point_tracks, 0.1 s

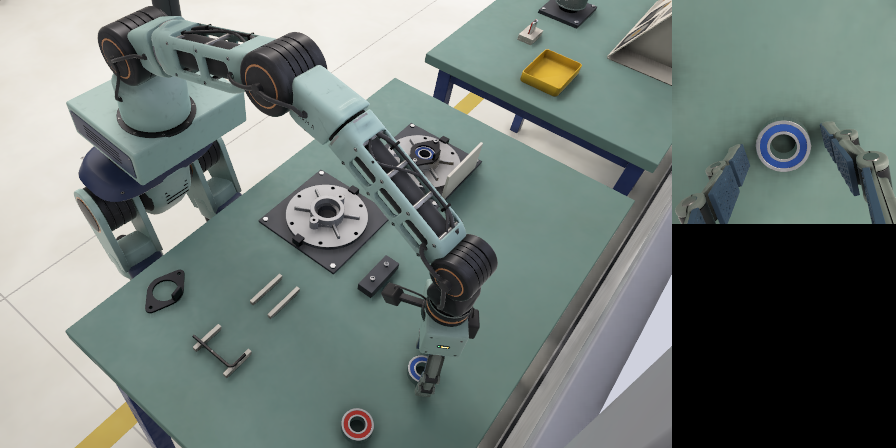R 148 235 958, -6 64 77, 11 -76 64, 74. Camera 1769, 5 -64 -77
0: (437.9, 327.7, 0.865)
1: (423.2, 389.8, 0.928)
2: (424.0, 338.4, 0.988)

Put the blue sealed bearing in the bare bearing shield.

0: (437.6, 327.5, 0.865)
1: (423.2, 379.9, 0.938)
2: (423.7, 347.2, 0.977)
